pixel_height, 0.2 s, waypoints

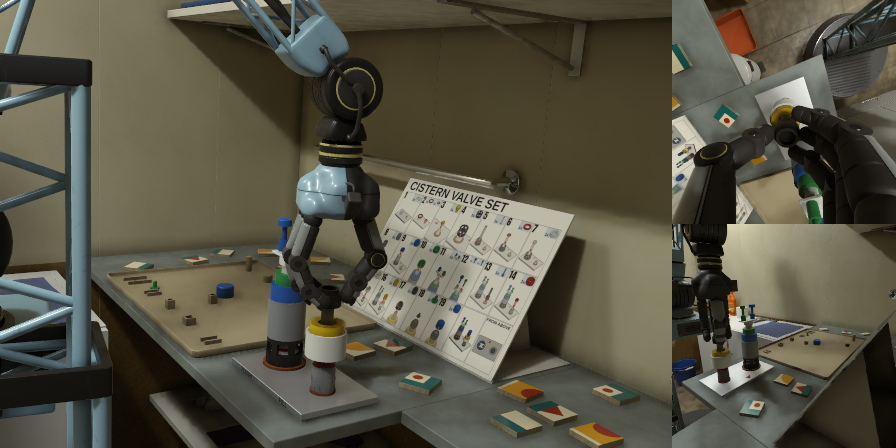R 12 281 963, 0 100 0, -99 0 -15, 31, tips 0 -24 175, 30 18 177, 0 30 178, -30 18 177. Base. Camera 447, 1 19 98, 100 -6 0

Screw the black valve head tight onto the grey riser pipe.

R330288166500539500485t500510497i500498500m500491498r500498499 B500500500
